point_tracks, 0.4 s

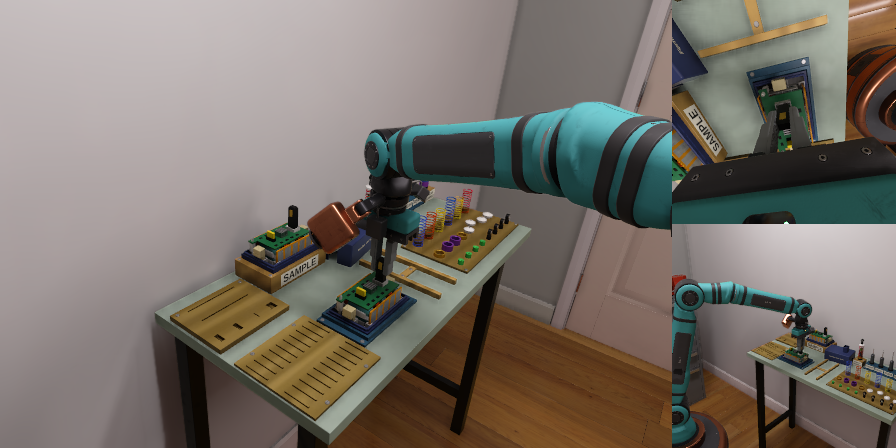R 88 79 930, -5 89 45, 79 31 -53, 16. Camera 1348, 6 -89 -45
0: (387.1, 207.3, 0.877)
1: (373.0, 261.2, 0.940)
2: (389.1, 267.9, 0.921)

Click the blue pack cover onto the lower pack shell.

0: (386.8, 207.6, 0.876)
1: (367.4, 259.1, 0.946)
2: (395.0, 270.6, 0.913)
